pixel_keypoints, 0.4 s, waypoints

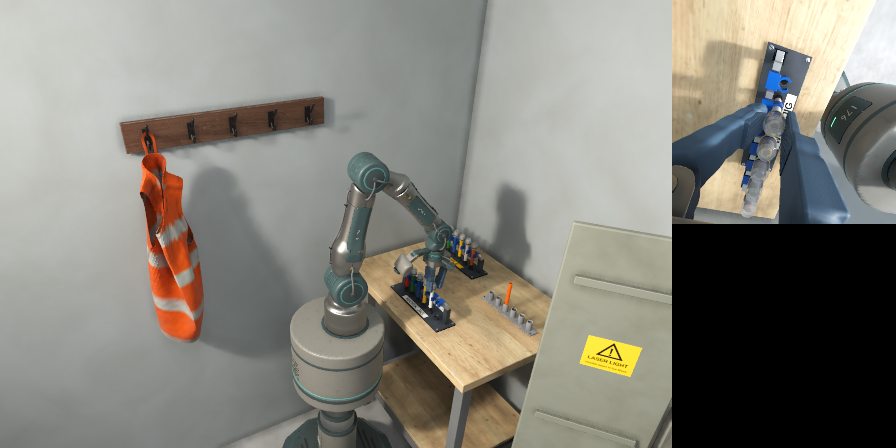R 355 239 1796, -1 88 48, -89 21 -41, 23. Base. Camera 1218, 0 -87 -49

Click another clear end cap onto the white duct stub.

R596552499594591496590593501 B500500500
